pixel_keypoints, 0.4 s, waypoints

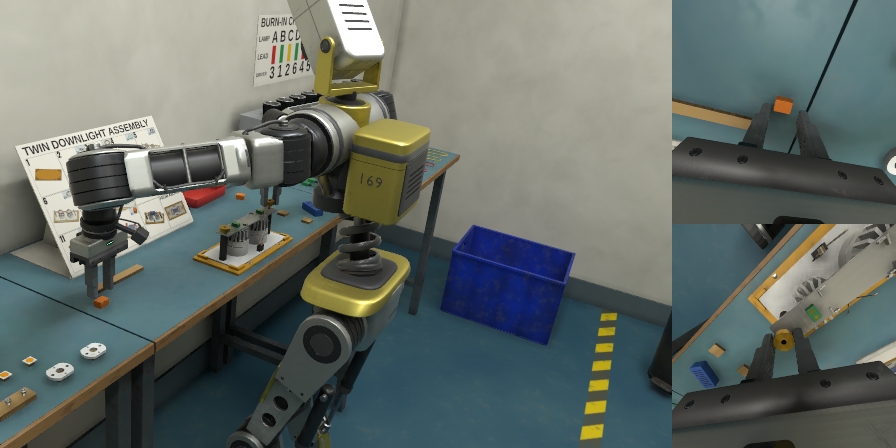R -173 -61 1668, -13 91 39, -79 14 -59, 25. L -475 128 1283, -13 91 39, -38 31 -87, 34. Base. Camera 713, 13 -91 -38

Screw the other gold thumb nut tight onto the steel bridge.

R437402502437466497430467506 L265512500256601500275585500 B500500500
